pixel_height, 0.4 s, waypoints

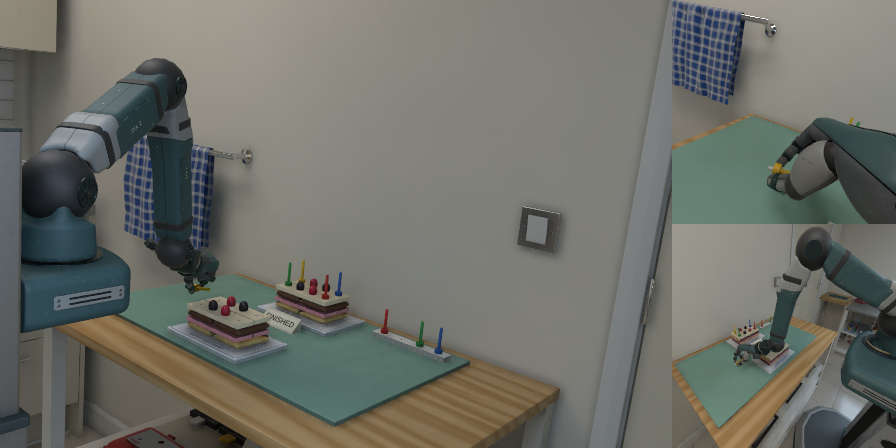R -290 503 1629, -21 84 50, 64 -28 72, 5, tips 16 32 124, 15 61 125, 6 44 68. Base. Camera 572, 2 19 98, 100 -10 0

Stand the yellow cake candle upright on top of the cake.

R202283088485474452495t501505499i501495499m500500500 B500500500
